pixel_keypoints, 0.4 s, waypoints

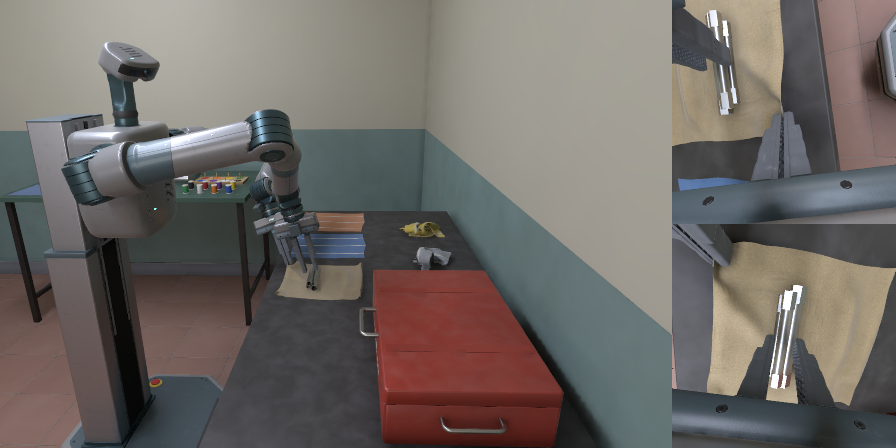R -82 135 1441, 27 92 29, 96 -24 -13, 24. L -157 126 1545, 35 94 -3, -92 35 16, 2. Base. Camera 625, -1 -95 -31

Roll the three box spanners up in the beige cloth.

R454511474453566478472562478 L440505500449557500458552499 B500500500
